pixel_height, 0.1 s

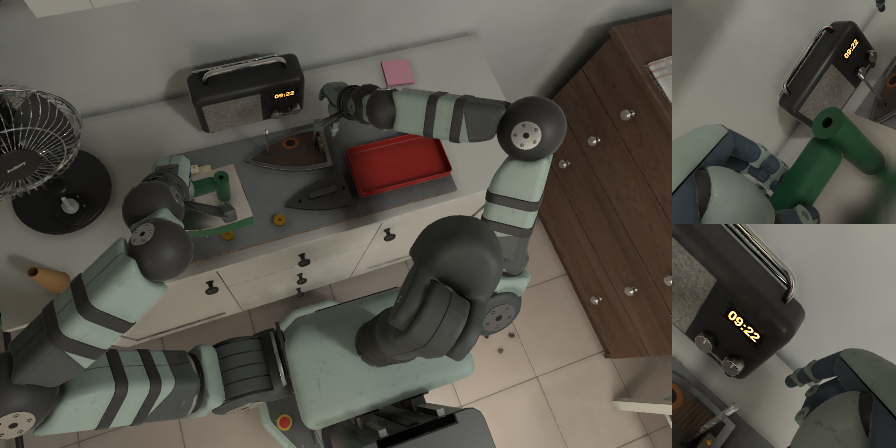R 65 857 546, -12 99 -3, -28 0 96, 56, tips 13 -7 104, 13 87 104, 5 37 63, -9 33 56. L -175 712 293, 0 100 0, 18 0 -98, 18, tips 14 -25 104, 15 -56 105, 4 -54 105, -11 -52 102. Base. Camera 1016, 9 94 32, 100 -10 0

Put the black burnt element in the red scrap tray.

R324120138500502500485t500512500i499490500m500500500r500500501 L187191305500500500485t501468484i502521492m500509497r500502499
